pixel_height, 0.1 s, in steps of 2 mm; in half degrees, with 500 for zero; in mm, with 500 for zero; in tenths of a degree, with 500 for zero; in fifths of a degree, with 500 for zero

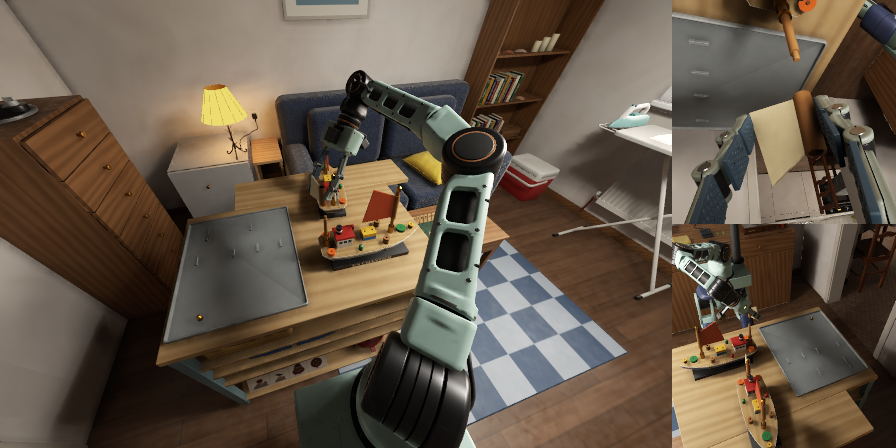R -45 403 551, -40 81 -42, 72 0 -70, 60. Base. Head -16 45. Camera 1533, 0 71 71, 100 0 0

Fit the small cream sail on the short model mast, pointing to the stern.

R322197548500500500490 B500500500
